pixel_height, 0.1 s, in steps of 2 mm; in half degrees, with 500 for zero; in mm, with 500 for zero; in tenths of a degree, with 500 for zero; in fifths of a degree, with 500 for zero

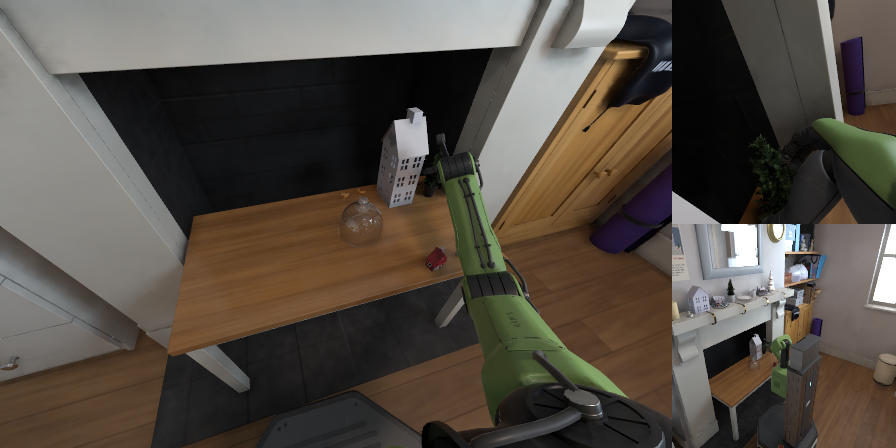R 325 414 665, -25 64 72, 95 0 32, 61, tips 15 6 125, 24 82 125, 6 83 125, -10 40 66. Base. Head -14 45. Camera 519, 0 70 71, 100 0 0

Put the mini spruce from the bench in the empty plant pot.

R437168053500500500492t500504500i500495500m500495500r500500500 B500500500 E500499
